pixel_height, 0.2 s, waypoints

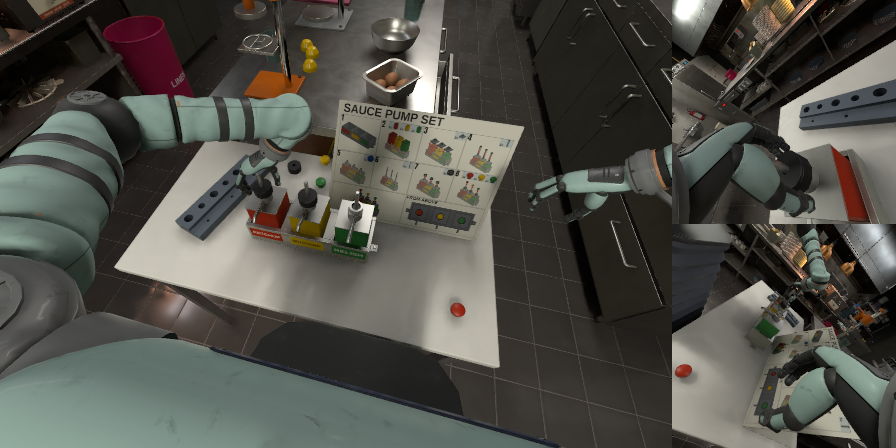R 393 416 286, 0 100 0, -88 0 48, 44, tips 12 11 105, 18 67 106, 3 67 106. L -182 510 428, 0 100 0, 95 0 30, 57, tips 13 -1 104, 20 -71 106, 5 -71 105. Base. Head 14 57. Camera 702, 0 85 53, 100 1 0

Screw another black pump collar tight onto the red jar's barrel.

R551210287500500500501t500500500i500500500m500500500 L260185193500451500498t500496500i500498500m500498500 B500500500 E495500
